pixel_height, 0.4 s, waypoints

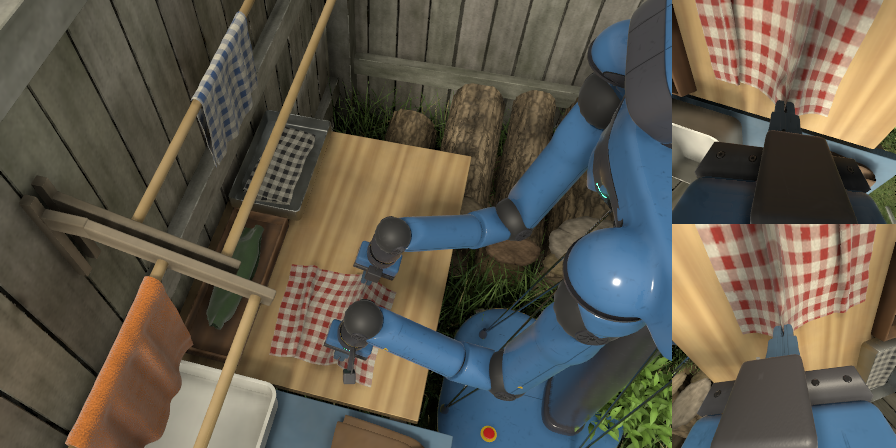R 12 1340 688, -23 97 7, -93 -24 28, 2. L -53 1340 503, -23 97 7, 93 24 -27, 2. Base. Camera 1423, -4 85 53, 100 5 0

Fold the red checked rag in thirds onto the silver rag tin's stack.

R357263134506499520499 L329340134506498519498 B500500500
